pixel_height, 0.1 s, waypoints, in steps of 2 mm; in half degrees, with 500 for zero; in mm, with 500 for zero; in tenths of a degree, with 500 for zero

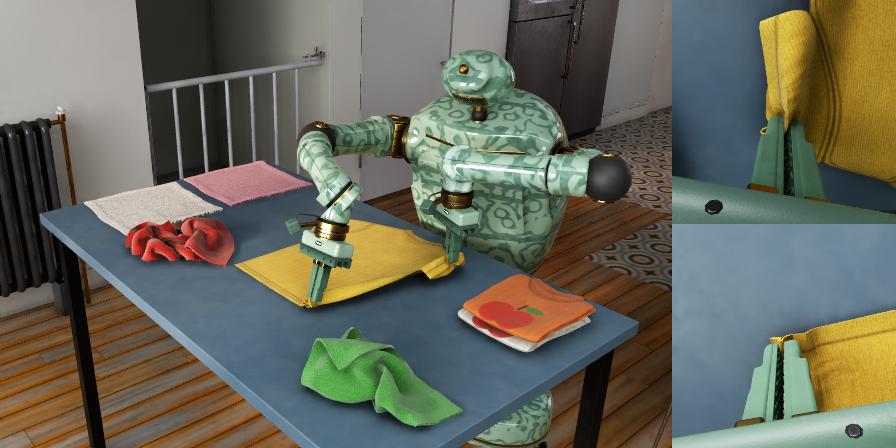R -38 719 1303, -23 94 -26, -64 6 77, 3. L 257 702 1452, -2 100 0, -39 -1 92, 3. Base. Camera 1553, 0 40 92, 100 0 0

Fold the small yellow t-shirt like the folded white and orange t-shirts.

R310286423492500494498 L443237441500495500499 B500500500
